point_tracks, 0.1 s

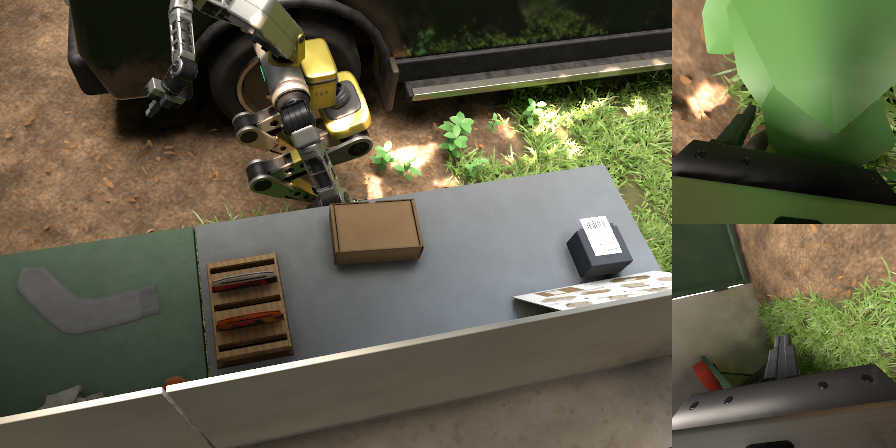R -597 -358 1803, -68 52 52, 68 16 72, 0. L 107 3 2331, 0 29 96, -64 73 -22, 75. Base. Camera 2146, 5 -50 -87
0: (168.8, 87.5, 1.741)
1: (146.5, 110.7, 1.796)
2: (152.2, 112.6, 1.811)
10: (362.3, 215.1, 2.216)
11: (353.5, 232.2, 2.320)
12: (368.0, 215.4, 2.342)
base: (0.000, 0.000, 0.000)

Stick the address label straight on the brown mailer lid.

0: (168.9, 88.2, 1.740)
1: (146.6, 111.5, 1.794)
2: (152.4, 113.4, 1.809)
10: (362.5, 215.1, 2.217)
11: (353.8, 232.2, 2.322)
12: (368.1, 215.3, 2.343)
base: (0.001, 0.000, 0.001)
